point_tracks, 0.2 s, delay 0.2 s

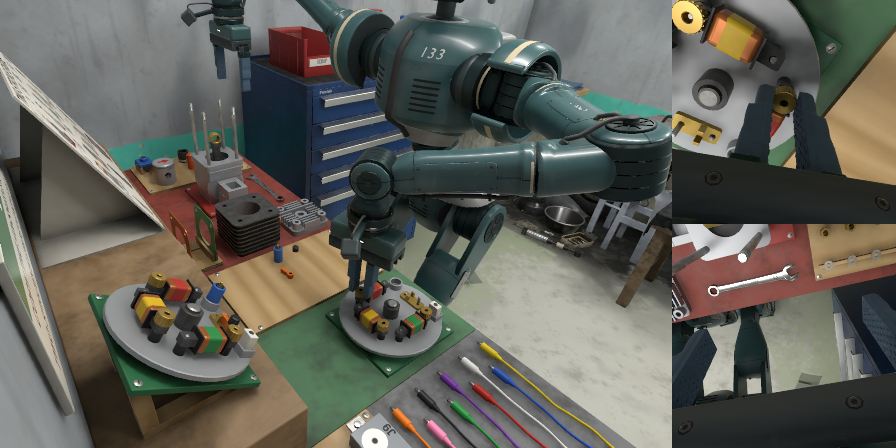R -241 -338 987, -5 84 54, -62 -46 64, 110. L 42 104 703, -6 84 54, -82 -35 45, 17. Base. Camera 525, 5 -84 -54
0: (227.8, 22.2, 0.922)
1: (245.4, 85.3, 0.946)
2: (219.8, 72.2, 1.029)
10: (367.5, 225.2, 0.638)
11: (351.0, 280.9, 0.712)
12: (369.8, 290.0, 0.695)
base: (0.000, 0.000, 0.000)

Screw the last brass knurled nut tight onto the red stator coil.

0: (227.8, 22.2, 0.922)
1: (245.4, 85.3, 0.946)
2: (219.7, 72.1, 1.029)
10: (367.6, 224.8, 0.637)
11: (359.6, 281.0, 0.711)
12: (361.1, 289.0, 0.694)
